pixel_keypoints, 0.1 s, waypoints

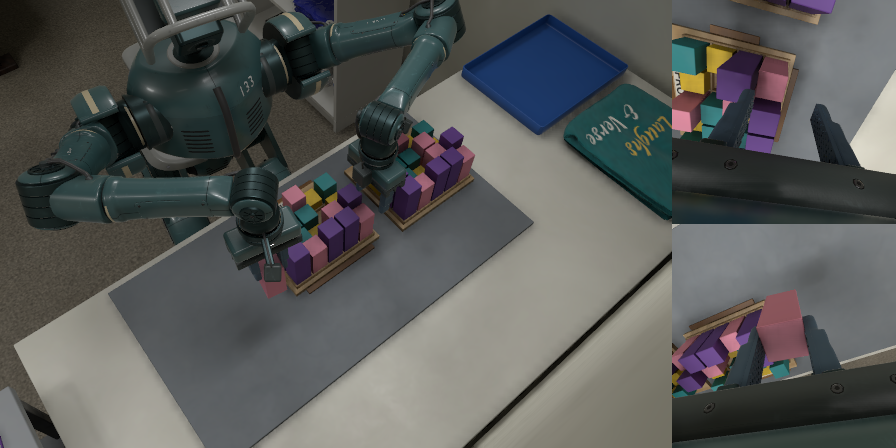R -112 72 938, 0 54 84, -88 40 -26, 37. L 72 -56 1094, -1 53 85, 63 67 -41, 57. Base. Camera 1075, 1 -53 -85

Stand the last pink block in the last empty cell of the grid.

R438464528457514524432531527 L552393506559469505534433506 B500500500
